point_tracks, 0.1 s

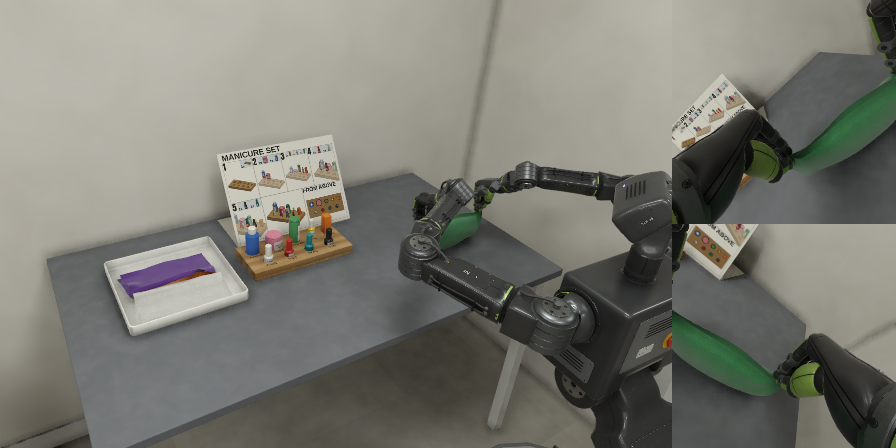R 466 -55 1763, -14 76 64, -51 -61 61, 0, tips 15 42 124, 22 47 125, 4 50 125, -13 47 122, -27 49 109. L 285 -12 1670, -13 74 66, 37 66 -66, 0, tips 15 -33 124, 17 -48 125, 4 -45 125, -13 -47 122, -28 -49 110. Base. Camera 967, 5 -86 -51
0: (489.3, 176.5, 1.686)
1: (479.4, 208.1, 1.756)
2: (475.3, 204.5, 1.769)
3: (0.015, 0.042, 0.124)
4: (0.022, 0.047, 0.125)
5: (0.004, 0.050, 0.125)
6: (-0.013, 0.047, 0.122)
7: (-0.027, 0.049, 0.109)
10: (436.7, 188.9, 1.591)
11: (428.5, 221.2, 1.664)
12: (425.4, 217.0, 1.677)
13: (0.015, -0.033, 0.124)
14: (0.017, -0.048, 0.125)
15: (0.004, -0.045, 0.125)
16: (-0.013, -0.047, 0.122)
17: (-0.028, -0.049, 0.110)
base: (0.000, 0.000, 0.000)

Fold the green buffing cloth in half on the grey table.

0: (492.0, 184.7, 1.684)
1: (480.8, 215.0, 1.758)
2: (476.8, 211.2, 1.769)
3: (0.017, 0.062, 0.116)
4: (0.020, 0.037, 0.120)
5: (0.005, 0.044, 0.122)
6: (-0.013, 0.048, 0.122)
7: (-0.027, 0.050, 0.109)
10: (438.8, 197.8, 1.589)
11: (429.7, 228.8, 1.665)
12: (426.7, 224.4, 1.677)
13: (0.017, -0.050, 0.118)
14: (0.019, -0.036, 0.120)
15: (0.005, -0.042, 0.122)
